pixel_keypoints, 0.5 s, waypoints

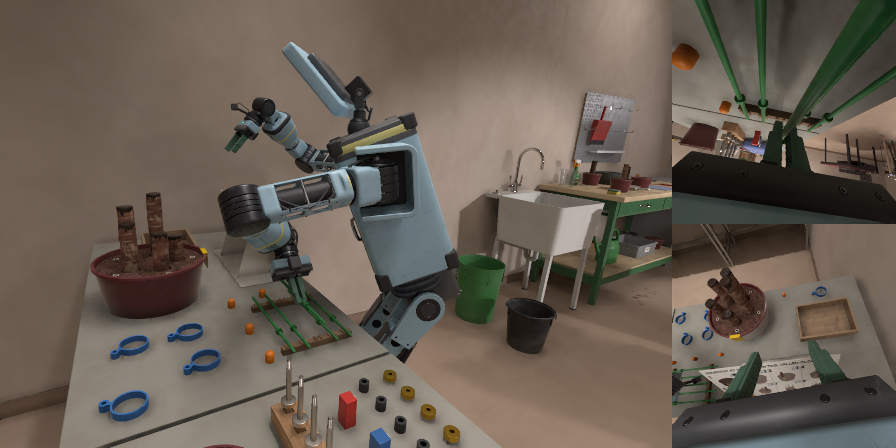R -398 -288 1406, -56 81 -16, -56 -23 79, 64. L -98 209 1017, 32 85 -41, 87 -9 49, 7. Base. Camera 1301, 4 -97 -25

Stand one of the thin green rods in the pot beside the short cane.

R414350500 L417504442426568494421570495
